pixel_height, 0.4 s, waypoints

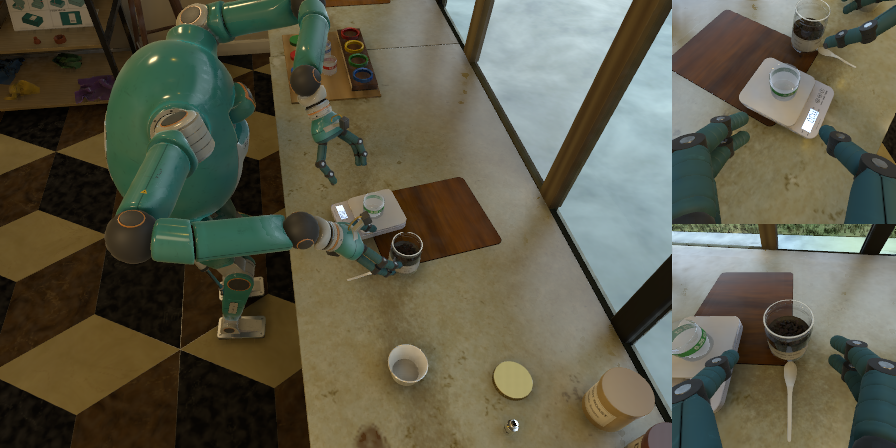R 114 894 654, 74 62 28, 36 -1 -93, 101, tips 0 -60 145, 12 58 147, -12 58 147. L 37 874 879, 43 79 -45, -72 0 -69, 77, tips 0 48 145, 12 -47 147, -12 -46 146. Base. Camera 983, 1 78 63, 100 -1 0

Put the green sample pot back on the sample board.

R383248088504499492501t500500501i500500500m500500500 L346168108500500500501t500500500i500500500m500500500 B500500500
